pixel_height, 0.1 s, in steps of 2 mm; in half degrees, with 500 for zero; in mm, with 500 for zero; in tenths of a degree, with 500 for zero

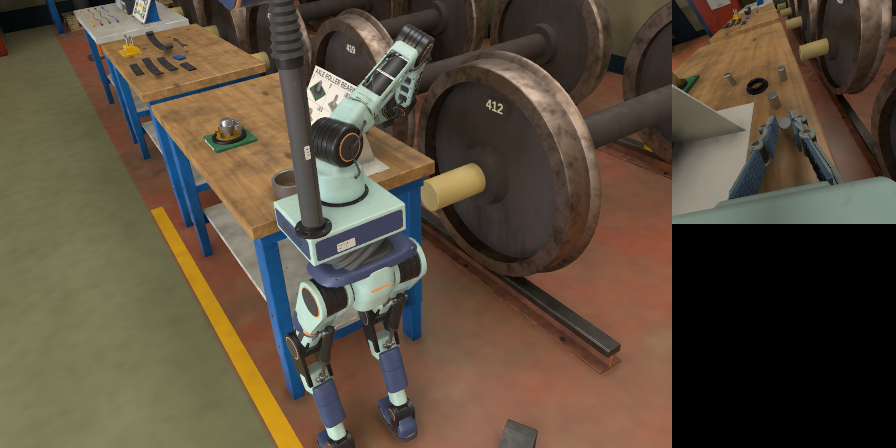R 36 829 1955, -44 50 75, 86 0 51, 23. Base. Camera 1730, -5 55 84, 100 9 0

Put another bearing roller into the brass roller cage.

R365118455500500500477 B500500500
